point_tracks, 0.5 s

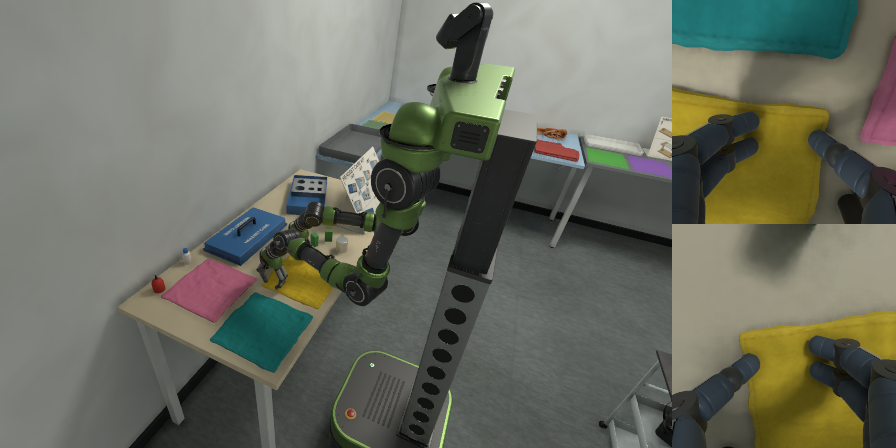R -161 126 1581, -6 83 56, 90 29 -33, 39, tips 0 -28 146, 12 28 146, -12 28 146. L -246 223 1429, -6 83 56, -91 -27 31, 40, tips 0 29 146, 12 -28 146, -12 -28 147. Base. Camera 1014, 6 -83 -56
0: (297.5, 229.6, 1.514)
1: (291.3, 250.4, 1.590)
2: (303.3, 254.8, 1.571)
3: (0.000, -0.028, 0.146)
4: (0.012, 0.028, 0.146)
5: (-0.012, 0.028, 0.146)
10: (270.0, 256.5, 1.362)
11: (264.5, 278.3, 1.438)
12: (277.8, 283.3, 1.420)
13: (0.000, 0.029, 0.146)
14: (0.012, -0.028, 0.146)
15: (-0.012, -0.028, 0.147)
base: (0.000, 0.000, 0.000)

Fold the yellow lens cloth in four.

0: (297.4, 230.1, 1.515)
1: (292.2, 251.2, 1.590)
2: (302.4, 255.0, 1.574)
3: (0.000, -0.024, 0.145)
4: (0.012, 0.023, 0.146)
5: (-0.012, 0.024, 0.146)
10: (270.1, 257.1, 1.364)
11: (265.7, 279.2, 1.438)
12: (276.8, 283.4, 1.423)
13: (0.000, 0.024, 0.145)
14: (0.012, -0.023, 0.147)
15: (-0.012, -0.023, 0.146)
